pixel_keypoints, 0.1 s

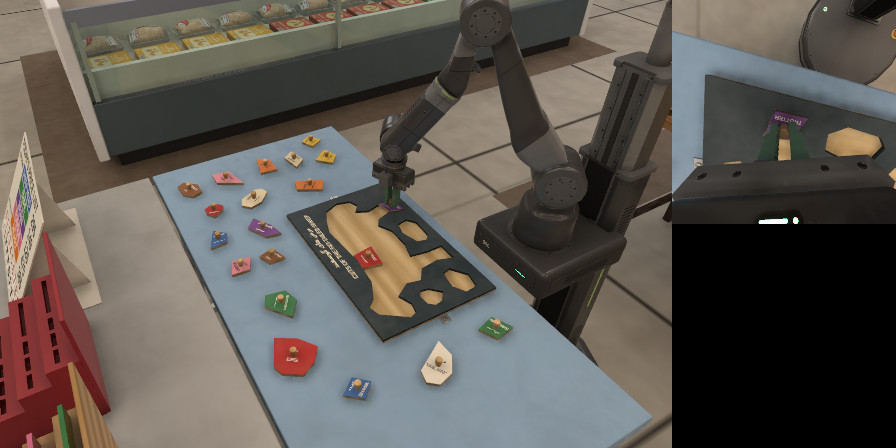R 157 -63 1506, 2 77 64, 75 42 -52, 13. Base. Camera 945, -1 -77 -64

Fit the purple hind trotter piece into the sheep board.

R556412501548461503561471498 B500500500
